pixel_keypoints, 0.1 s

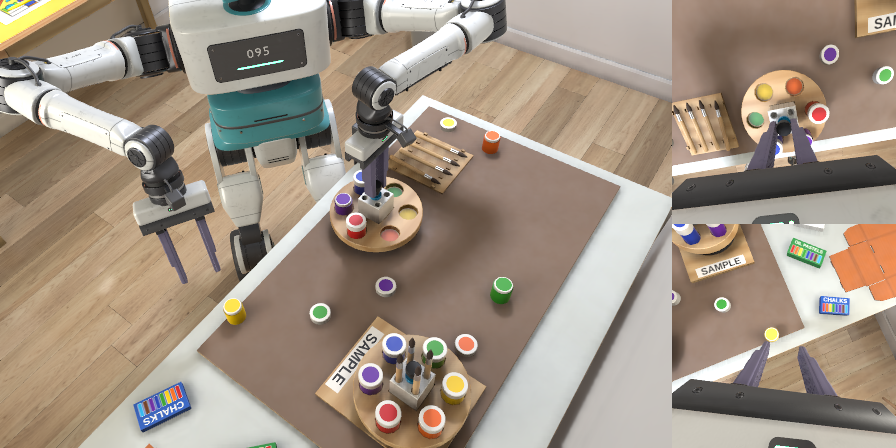R -259 87 1064, 18 82 54, -92 33 -19, 52. L 84 -81 1195, 7 61 79, -64 63 -44, 25. Base. Camera 1790, -6 -61 -79

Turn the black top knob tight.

R342489500 L538381500530455497547431502
